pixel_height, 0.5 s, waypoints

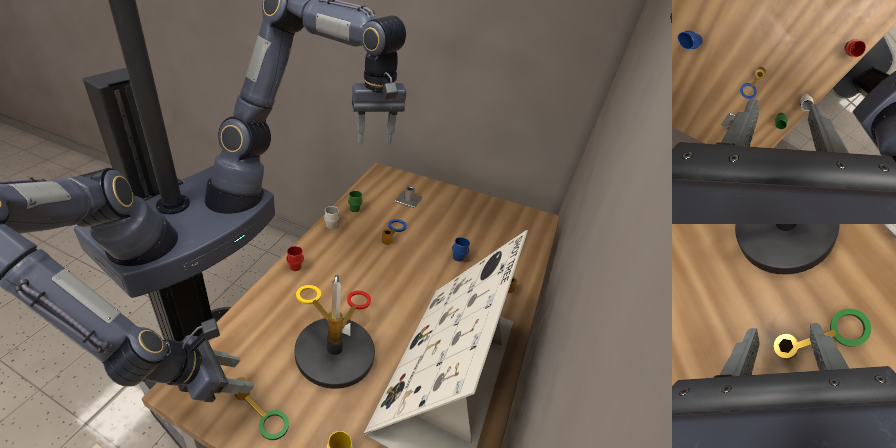R -170 749 491, 57 74 36, 54 0 -84, 55. L 100 458 920, 0 100 0, -100 0 -6, 54. Base. Camera 816, 1 61 79, 100 -2 0

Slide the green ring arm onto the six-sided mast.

R241385025500500500500 L374137357500500500500 B500500500
